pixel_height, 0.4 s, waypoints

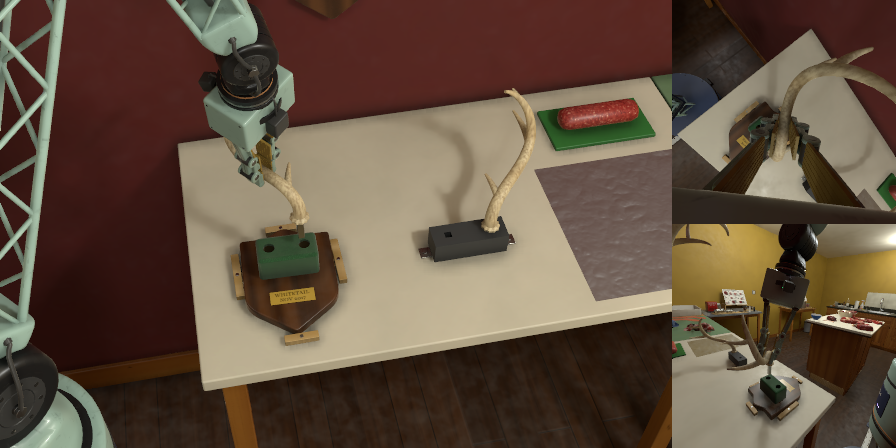R -152 1089 1094, -2 97 26, 60 -19 78, 19. Camera 1312, -2 75 66, 100 2 0

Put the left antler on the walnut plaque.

R227176211500500503482
